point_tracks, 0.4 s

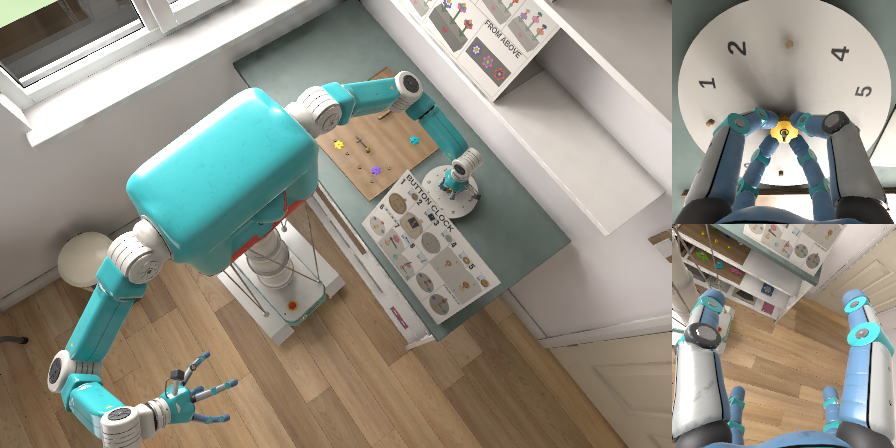R -273 367 1047, 65 -14 75, 34 93 -12, 126, tips 0 -73 123, 72 0 123, 0 72 123, -72 0 123. L 398 -120 1609, 0 31 95, -14 94 -31, 20, tips 0 17 123, 17 0 123, 0 -16 122, -17 0 123. Base. Camera 2346, 1 -32 -95
0: (165.4, 408.8, 0.957)
1: (204.5, 354.3, 1.056)
2: (224.3, 417.4, 1.038)
3: (0.000, -0.073, 0.123)
4: (0.072, 0.000, 0.123)
5: (0.000, 0.072, 0.123)
6: (-0.072, 0.000, 0.123)
10: (458.5, 174.1, 1.495)
11: (449.3, 193.7, 1.603)
12: (449.9, 183.1, 1.615)
13: (0.000, 0.017, 0.123)
14: (0.017, 0.000, 0.123)
15: (0.000, -0.016, 0.122)
16: (-0.017, 0.000, 0.123)
base: (0.000, 0.000, 0.000)

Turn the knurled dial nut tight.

0: (165.4, 408.9, 0.957)
1: (204.5, 354.3, 1.056)
2: (224.2, 417.4, 1.038)
10: (458.6, 173.9, 1.495)
11: (446.6, 190.1, 1.607)
12: (452.5, 186.5, 1.611)
13: (0.000, 0.012, 0.120)
14: (0.008, 0.001, 0.120)
15: (0.000, -0.010, 0.120)
16: (-0.009, 0.001, 0.119)
